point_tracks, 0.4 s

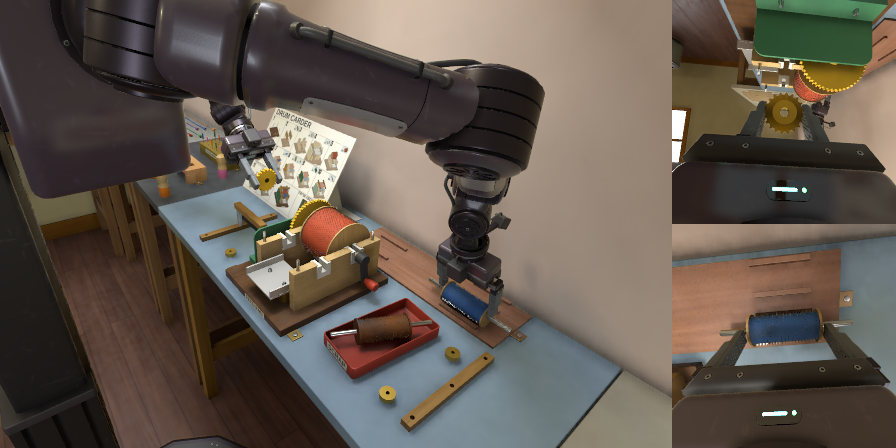R 269 144 832, 17 77 62, 61 41 -68, 110. L -156 -98 912, 49 83 -27, 79 -28 55, 47. Base. Camera 1444, 4 -87 -49
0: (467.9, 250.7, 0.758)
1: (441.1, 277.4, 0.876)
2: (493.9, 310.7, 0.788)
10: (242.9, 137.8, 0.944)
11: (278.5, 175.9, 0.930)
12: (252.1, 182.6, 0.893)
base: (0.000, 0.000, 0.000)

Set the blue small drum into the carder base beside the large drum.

0: (468.0, 250.7, 0.758)
1: (446.0, 280.4, 0.867)
2: (488.3, 307.0, 0.797)
10: (242.9, 137.8, 0.944)
11: (275.3, 176.8, 0.925)
12: (255.6, 181.7, 0.898)
